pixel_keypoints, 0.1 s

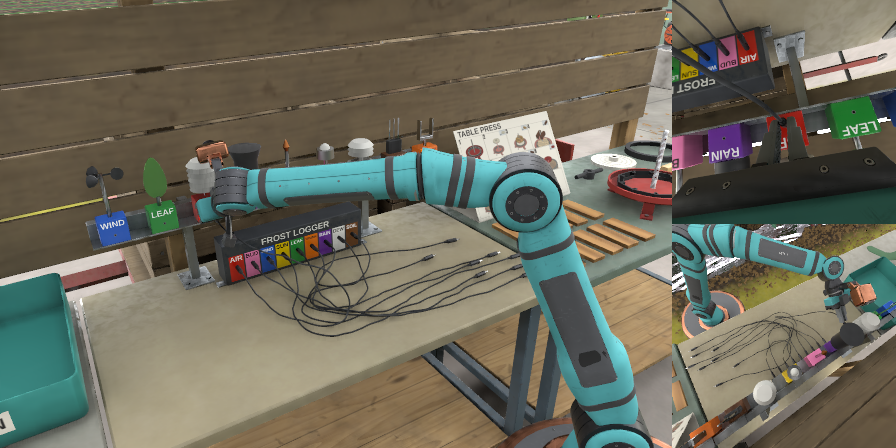R -287 -18 1280, -38 21 90, -87 25 -43, 10. Camera 768, -4 -90 -44

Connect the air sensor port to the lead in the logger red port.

R389469500383486499375488502
